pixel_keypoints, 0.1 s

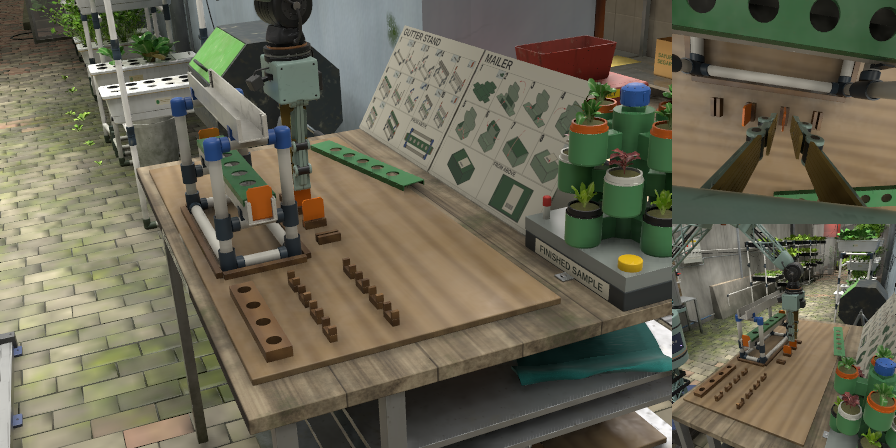R -76 -98 1599, 7 92 39, -35 -35 87, 28. Base. Camera 628, -7 -92 -39

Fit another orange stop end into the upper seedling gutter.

R458351504467442504459431504
